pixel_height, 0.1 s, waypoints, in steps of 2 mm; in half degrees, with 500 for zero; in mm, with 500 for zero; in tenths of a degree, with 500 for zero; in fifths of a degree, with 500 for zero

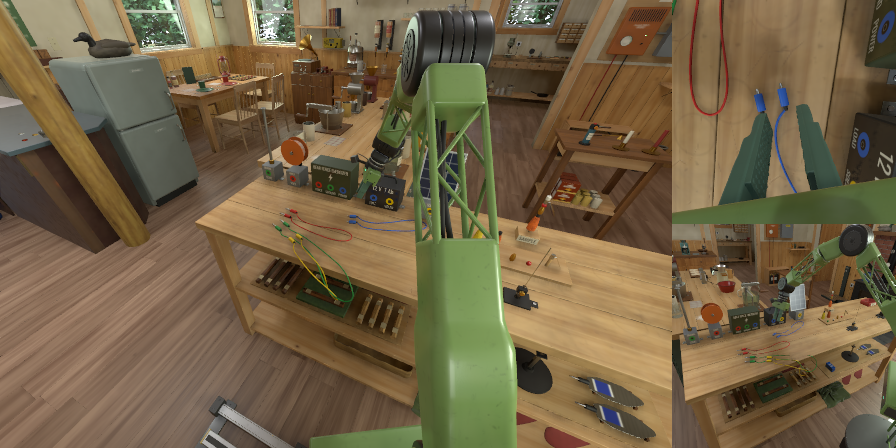R 91 566 903, -37 93 3, 8 0 100, 26. Base. Head -6 38. Camera 1554, 0 62 79, 100 0 0

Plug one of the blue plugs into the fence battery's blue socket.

R357201479500501499500 B500500499
